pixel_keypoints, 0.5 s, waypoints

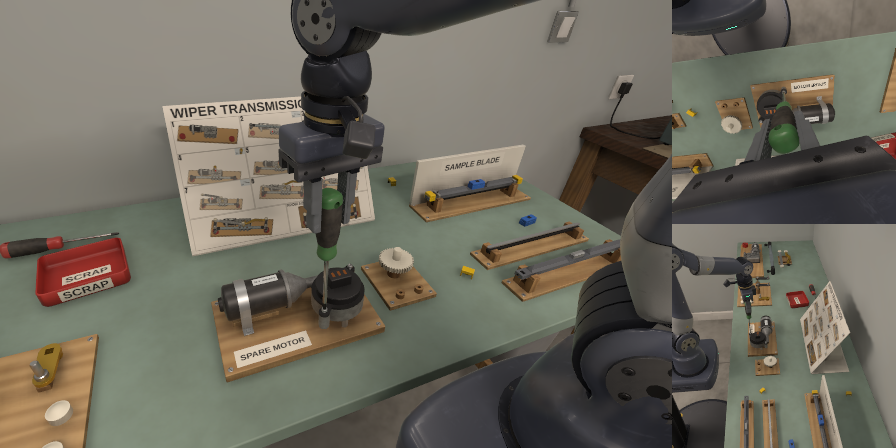R -9 -9 472, -5 82 57, -84 27 -47, 32. Base. Camera 1359, 4 -83 -56

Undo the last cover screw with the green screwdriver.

R495354507488477515494505492
